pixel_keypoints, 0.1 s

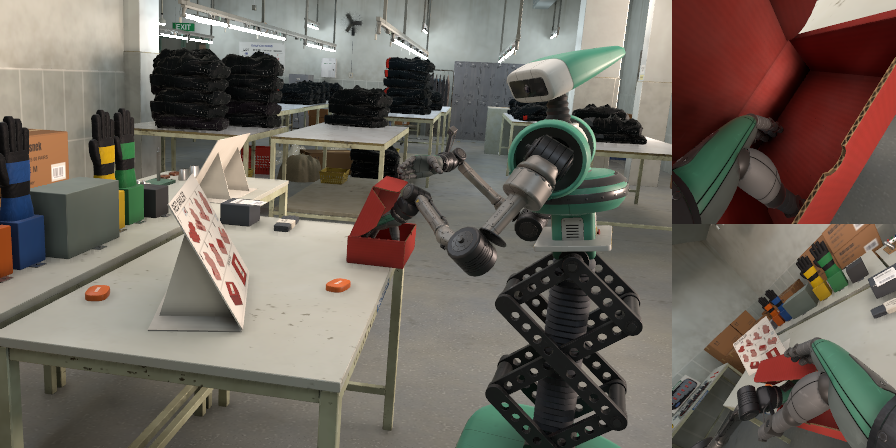R 261 -167 2072, -16 37 -91, -99 -10 13, 96, tips 15 -12 123, 21 105 125, 3 106 126, -12 107 121, -24 108 100. L 133 90 2013, -12 98 17, 78 19 -59, 96, tips 15 11 122, 21 -106 124, 5 -107 125, -12 -107 122, -28 -104 102. Base. Camera 1305, 5 -98 -21

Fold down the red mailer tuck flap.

R579415505595434505558430505t500500500i500500500m500500500r499500501l494493504 L547490502559555501528543501t502497501m500496500r500501500l500500500 B500500500
